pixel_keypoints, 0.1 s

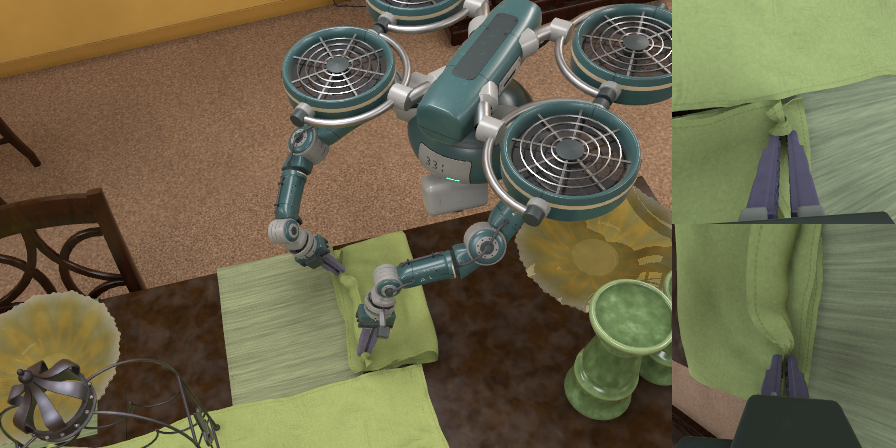R 6 117 1749, 56 43 70, -81 47 36, 5. L 67 300 1612, -20 77 60, -97 -6 -24, 8. Camera 1510, -12 -58 -80

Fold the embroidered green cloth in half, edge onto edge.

R474538500507561499496571502 L539635500519687499535687501
